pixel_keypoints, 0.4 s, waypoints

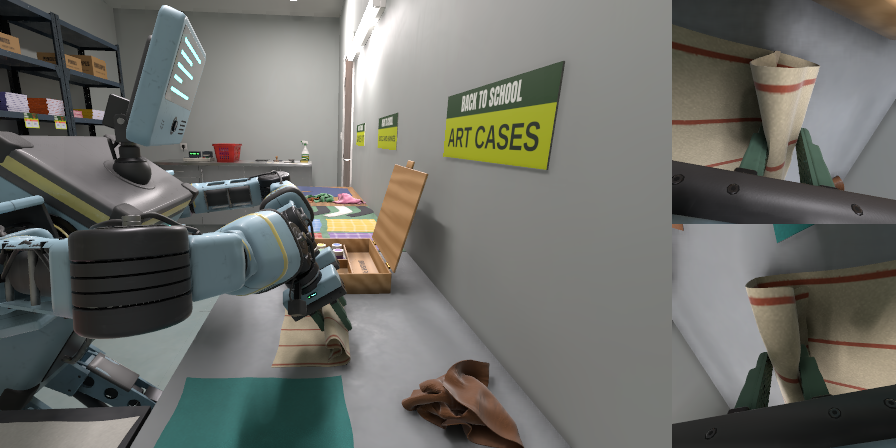R 5 207 695, 48 80 36, -87 49 6, 28. L -3 184 799, 49 86 13, 87 -49 -6, 28. Base. Camera 398, 2 -97 -23

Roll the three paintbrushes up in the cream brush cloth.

R460593500509640495493659498 L463557502504605498491623500 B500500500
